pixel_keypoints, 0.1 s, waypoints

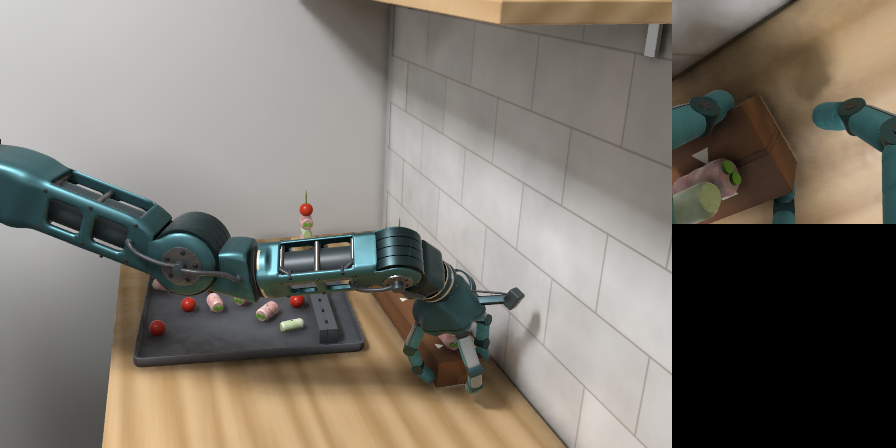R 181 214 1027, 25 88 41, -69 45 -56, 70, tips 0 -49 152, 28 16 150, -42 24 152. Base. Camera 587, 1 -94 -35

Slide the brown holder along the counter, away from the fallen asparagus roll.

R608617501638699495609741505t500518498i496498500m519489497 B500500500
